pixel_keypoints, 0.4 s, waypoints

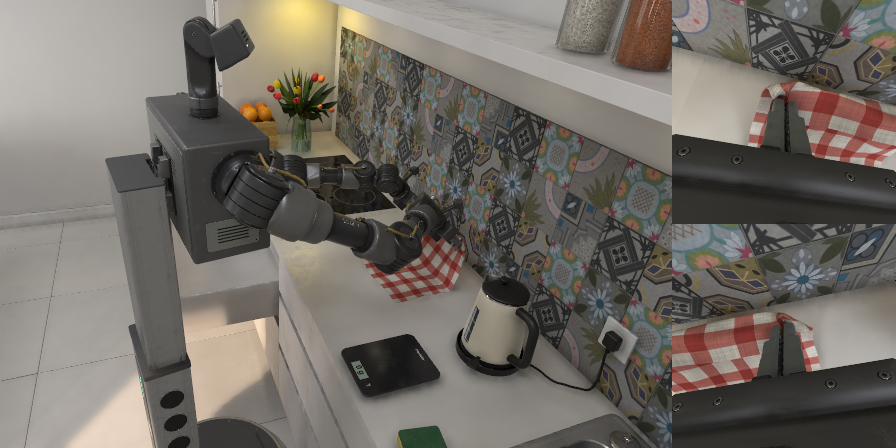R 381 55 1568, 63 49 60, 38 48 -79, 2. L 297 -46 1736, 62 49 61, 39 48 -78, 2. Base. Camera 1323, 6 -87 -50

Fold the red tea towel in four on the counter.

R585496483600528482602531487 L549454485568484488566482483 B500500500
